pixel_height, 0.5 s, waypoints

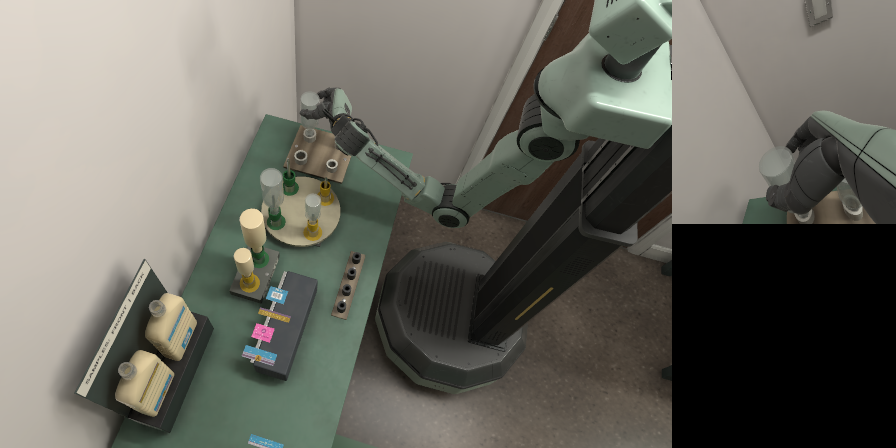R -12 1188 1021, -70 58 43, 52 0 85, 31, tips 19 20 149, 20 89 150, 8 53 83, -13 48 73. Base. Camera 1361, 4 88 47, 100 -5 0

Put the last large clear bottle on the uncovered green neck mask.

R309093243500495500485t502521497i503479496m500500494r500502495 B500500500
